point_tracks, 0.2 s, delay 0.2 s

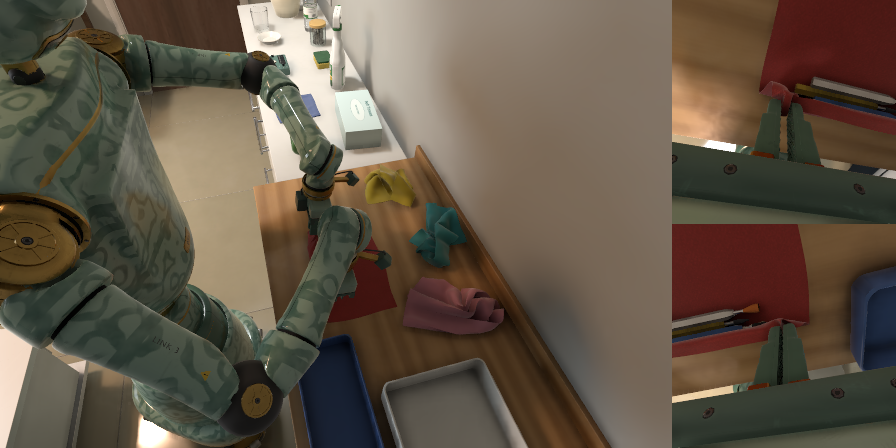R -10 148 797, -12 66 74, 23 74 -63, 2. L -55 8 916, -12 66 75, 23 75 -62, 8. Base. Camera 767, -1 -64 -77
0: (337.2, 259.9, 0.708)
1: (329.2, 289.4, 0.804)
2: (331.5, 298.4, 0.790)
10: (316.4, 190.5, 0.827)
11: (313.4, 230.9, 0.907)
12: (311.2, 221.9, 0.925)
base: (0.000, 0.000, 0.000)

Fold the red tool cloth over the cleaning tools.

0: (351.6, 262.7, 0.725)
1: (337.3, 292.5, 0.817)
2: (339.7, 301.0, 0.803)
10: (328.8, 194.3, 0.844)
11: (320.4, 233.6, 0.922)
12: (318.1, 224.8, 0.940)
